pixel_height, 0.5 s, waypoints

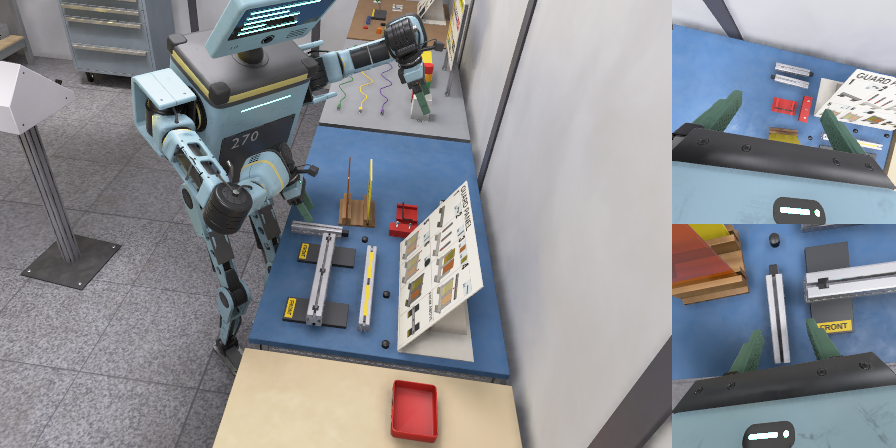R -23 951 1236, 47 88 -7, -2 -7 -100, 60. L 304 630 1385, 48 88 -1, -13 5 -99, 110. Base. Camera 1043, 4 63 78, 100 -6 0

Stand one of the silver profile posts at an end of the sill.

R310213077505510496502 L425099412 B500500500
